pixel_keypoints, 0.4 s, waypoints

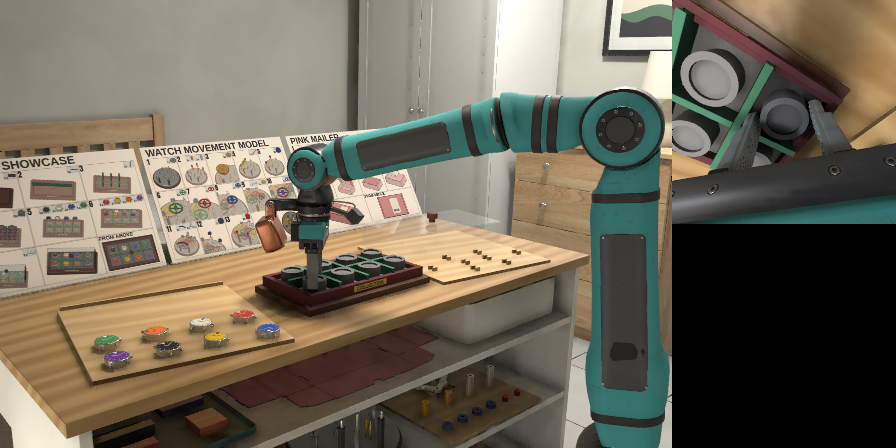R -43 107 1377, 0 97 23, -9 23 -97, 53. Base. Camera 485, 1 -97 -23

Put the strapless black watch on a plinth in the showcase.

R477476495479556495475572495 B500500500
